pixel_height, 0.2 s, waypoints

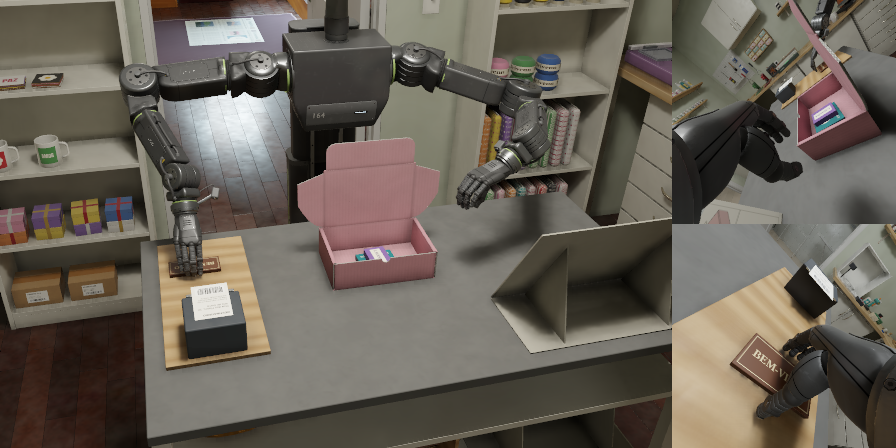R -319 948 1373, 0 100 -2, 25 -2 -97, 77, tips 13 -5 105, 18 84 106, 4 84 106, -11 85 103, -23 83 89. L 325 810 1430, -30 94 -16, 83 34 44, 36, tips 12 -15 104, 18 -63 105, 3 -64 106, -11 -64 102, -23 -66 92. Base. Camera 975, 1 52 85, 100 -1 0

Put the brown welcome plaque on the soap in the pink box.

R196261024500500500501i500501500m500500500r500500500l500502500 L469201165500500499500t500499500m500500499l500500500 B500500500
